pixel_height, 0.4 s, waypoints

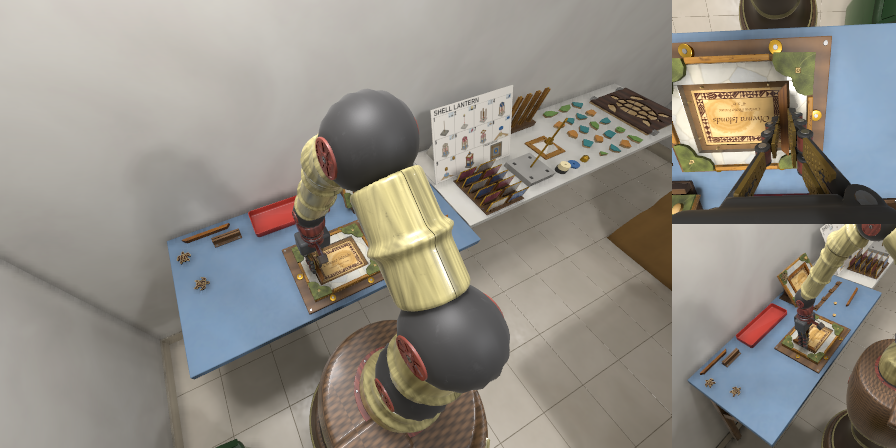R -64 841 440, 0 100 0, -90 0 -44, 12. Base. Camera 899, 0 81 58, 100 0 0

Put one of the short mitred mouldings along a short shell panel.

R314264052500500500488 B500500500
